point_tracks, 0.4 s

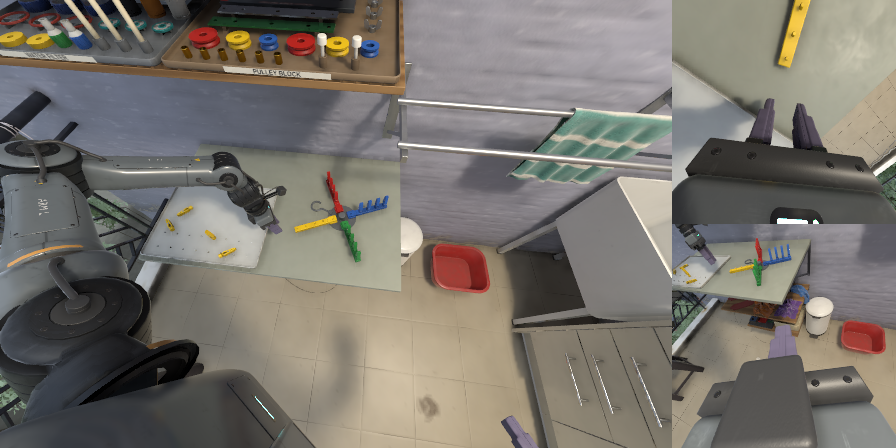R 348 400 444, -27 -57 77, 95 -27 14, 0. L -215 8 801, 20 47 86, 41 76 -51, 28. Base. Camera 806, 0 -45 -89
0: (577.9, 521.8, 0.351)
1: (506.2, 426.7, 0.442)
2: (514.7, 422.7, 0.445)
10: (258.5, 207.6, 0.697)
11: (276.8, 230.6, 0.788)
12: (273.2, 220.2, 0.813)
base: (0.000, 0.000, 0.000)

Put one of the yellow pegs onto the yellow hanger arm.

0: (578.2, 522.3, 0.351)
1: (506.4, 427.0, 0.442)
2: (514.9, 423.0, 0.445)
10: (234.3, 216.9, 0.698)
11: (240.0, 243.4, 0.779)
12: (236.0, 232.6, 0.800)
